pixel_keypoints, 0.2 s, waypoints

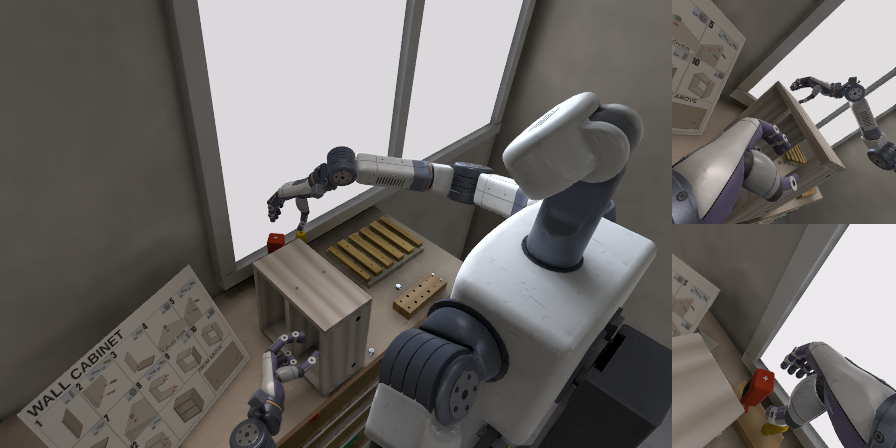R -126 -6 1188, -20 81 56, -93 -34 16, 59, tips 15 10 125, 21 84 125, 4 83 125, -13 84 122, -28 86 109. L -61 263 976, 78 -36 52, 63 52 -58, 36, tips 15 -21 124, 23 -72 125, 7 -72 125, -10 -40 66, -21 -39 59. Base. Camera 1031, 4 -77 -64

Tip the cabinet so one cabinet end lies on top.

R479422514480493498456477500t500500500i500500500m500501500r500500500 L426729489484699483467668489t501500500m500499500r500500500l501500500 B500500500
